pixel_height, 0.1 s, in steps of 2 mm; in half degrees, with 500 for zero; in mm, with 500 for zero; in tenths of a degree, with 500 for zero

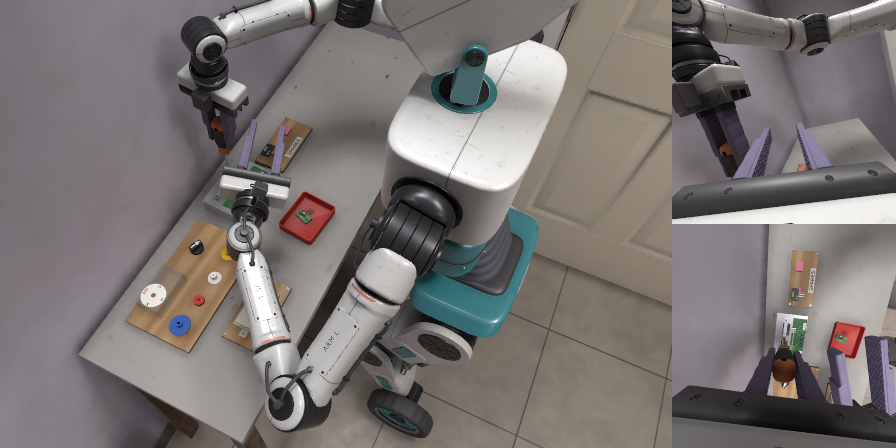R -246 903 781, -6 100 2, 86 6 -50, 32. L -145 868 769, 11 -5 99, 98 20 -10, 47. Base. Camera 1887, -1 85 53, 100 1 0

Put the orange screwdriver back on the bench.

R220133496501494500468 L266129509
